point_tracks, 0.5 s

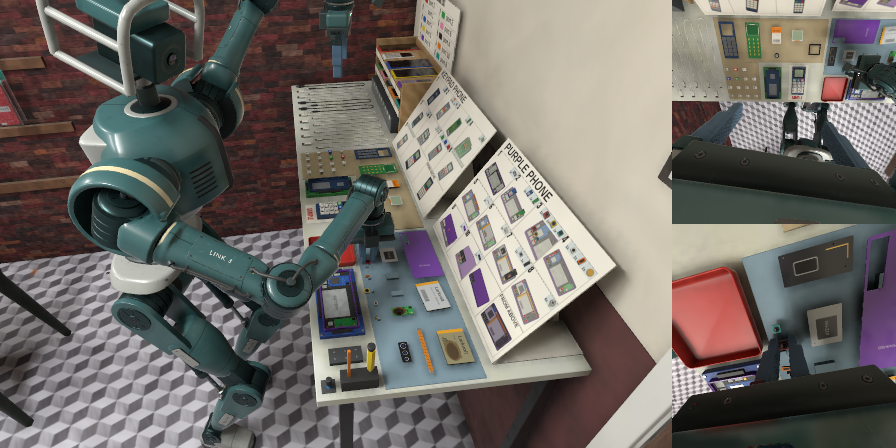R 78 84 1067, 2 76 65, 99 -8 7, 13. L 10 -385 1025, 2 76 65, -11 65 -75, 110. Base. Camera 776, -2 -76 -65
0: (368.3, 220.2, 0.988)
1: (360.0, 257.7, 1.065)
2: (373.3, 256.5, 1.068)
10: (338.7, 6.6, 0.947)
11: (336.5, 71.8, 0.976)
12: (341.9, 51.8, 1.074)
base: (0.000, 0.000, 0.000)

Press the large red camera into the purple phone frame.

0: (367.5, 214.2, 0.976)
1: (361.4, 255.1, 1.046)
2: (370.3, 249.0, 1.061)
10: (338.7, 6.7, 0.947)
11: (336.5, 71.9, 0.976)
12: (341.9, 51.9, 1.074)
